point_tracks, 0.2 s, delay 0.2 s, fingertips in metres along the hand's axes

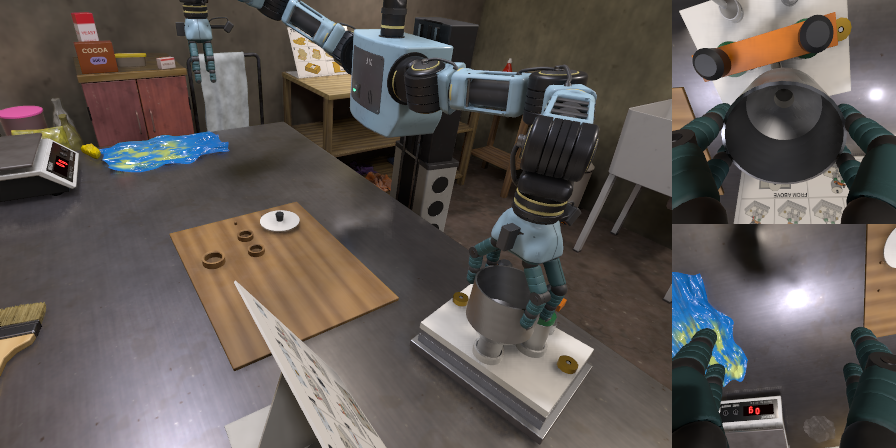R -361 -414 1104, -4 85 53, 34 51 -79, 112, tips 19 -66 131, 19 66 131, -19 66 131, -19 -66 131. L 249 99 586, -4 85 53, 46 48 -74, 86, tips 19 51 131, 19 -51 131, -19 -50 131, -19 51 131. Base. Camera 578, 4 -85 -53
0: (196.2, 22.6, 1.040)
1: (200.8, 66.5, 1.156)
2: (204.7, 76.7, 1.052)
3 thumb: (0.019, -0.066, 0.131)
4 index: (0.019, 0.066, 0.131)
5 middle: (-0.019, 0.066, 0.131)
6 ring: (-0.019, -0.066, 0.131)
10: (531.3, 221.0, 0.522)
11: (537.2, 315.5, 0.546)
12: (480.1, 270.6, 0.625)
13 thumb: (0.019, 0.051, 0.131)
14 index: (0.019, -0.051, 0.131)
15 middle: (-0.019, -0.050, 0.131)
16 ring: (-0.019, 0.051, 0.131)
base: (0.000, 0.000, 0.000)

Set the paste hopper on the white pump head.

0: (196.3, 22.5, 1.040)
1: (200.9, 66.4, 1.156)
2: (204.8, 76.7, 1.052)
10: (529.1, 227.7, 0.528)
11: (530.6, 317.3, 0.558)
12: (482.2, 278.5, 0.625)
13 thumb: (0.019, 0.039, 0.132)
14 index: (0.020, -0.030, 0.132)
15 middle: (-0.018, -0.031, 0.132)
16 ring: (-0.018, 0.031, 0.132)
